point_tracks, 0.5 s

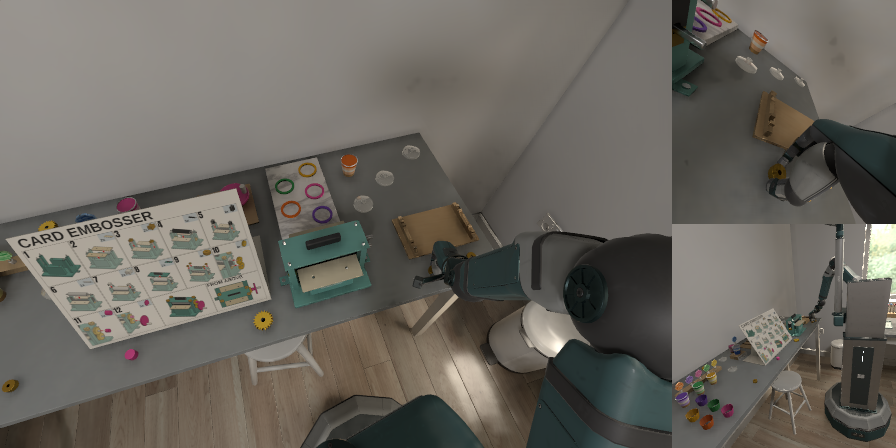R 252 116 810, 0 53 85, 17 -84 52, 9, tips 15 29 124, 15 63 125, 7 44 66. Base. Head 64 58. Camera 1618, 0 -53 -85
0: (446.6, 246.4, 0.708)
1: (432.5, 273.2, 0.802)
2: (432.6, 262.8, 0.818)
3: (0.015, 0.029, 0.124)
4: (0.015, 0.063, 0.125)
5: (0.007, 0.044, 0.066)
base: (0.000, 0.000, 0.000)
head: (1.122, 1.013)

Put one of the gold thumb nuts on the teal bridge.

0: (462.5, 221.5, 0.618)
1: (444.5, 253.1, 0.715)
2: (444.4, 245.4, 0.726)
3: (0.016, 0.041, 0.121)
4: (0.017, 0.052, 0.122)
5: (0.007, 0.045, 0.063)
head: (1.120, 1.013)
